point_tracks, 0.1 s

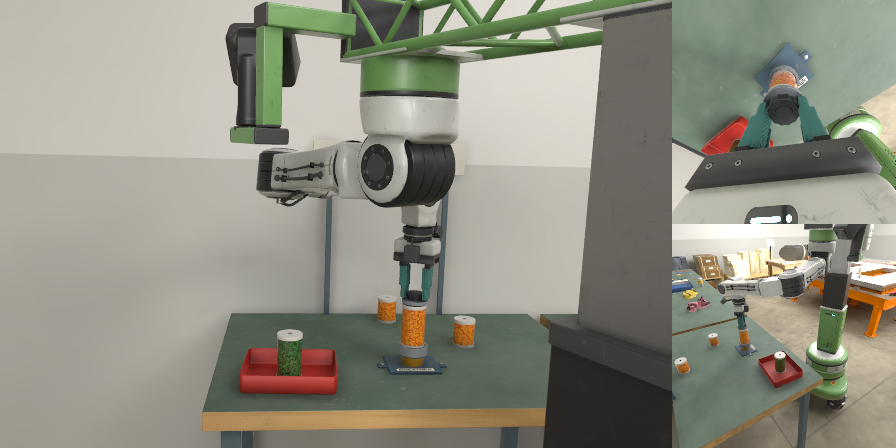R 180 156 1374, -3 99 15, 89 9 -44, 40. Base. Camera 1376, 3 -99 -15
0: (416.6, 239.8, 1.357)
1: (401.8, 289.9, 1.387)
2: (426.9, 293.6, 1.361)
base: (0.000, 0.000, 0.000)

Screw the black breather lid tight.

0: (416.6, 239.5, 1.357)
1: (399.7, 289.3, 1.390)
2: (429.1, 293.6, 1.359)
